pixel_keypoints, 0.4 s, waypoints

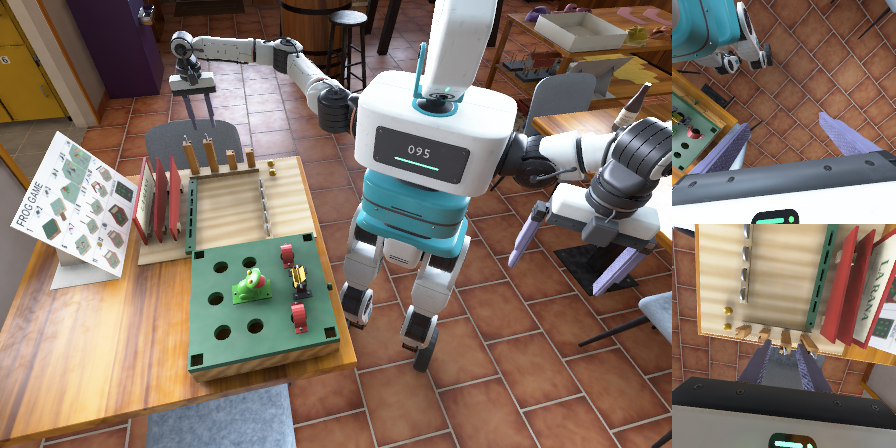R -446 -337 1261, -1 69 72, -97 17 -18, 47. L 383 84 649, -2 69 73, 91 32 -27, 128. Base. Camera 939, 2 -69 -73

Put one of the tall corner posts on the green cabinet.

R358306532377353530357356531 L753499499763592499673549499 B500500500
